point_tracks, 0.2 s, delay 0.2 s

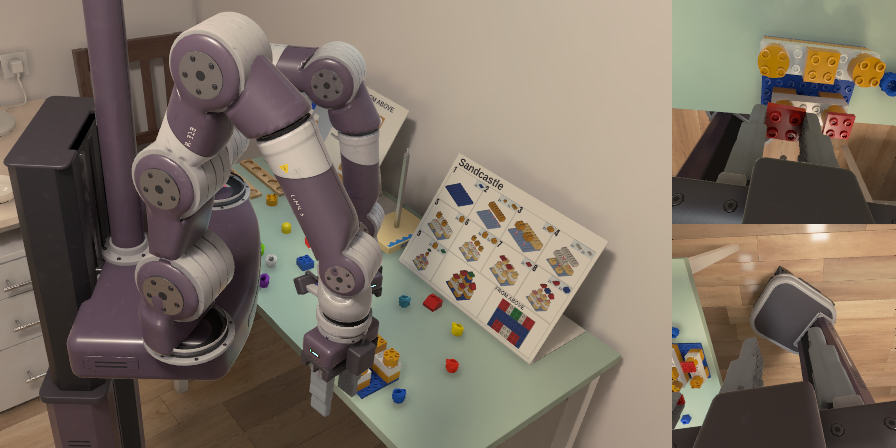R -2 231 974, -8 83 56, -69 35 -63, 42. L 35 178 1408, -6 82 56, 53 51 -68, 31. Base. Camera 1057, 7 -83 -56
0: (341.4, 327.2, 0.907)
1: (349.0, 381.7, 0.994)
2: (317.5, 404.6, 0.955)
10: (357.9, 265.2, 1.341)
11: (360.1, 321.4, 1.391)
12: (345.9, 306.1, 1.425)
base: (0.000, 0.000, 0.000)

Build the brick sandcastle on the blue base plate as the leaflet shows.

0: (341.3, 327.5, 0.907)
1: (348.8, 382.0, 0.993)
2: (317.3, 404.9, 0.955)
10: (349.0, 279.3, 1.347)
11: (347.8, 329.9, 1.407)
12: (341.6, 324.1, 1.420)
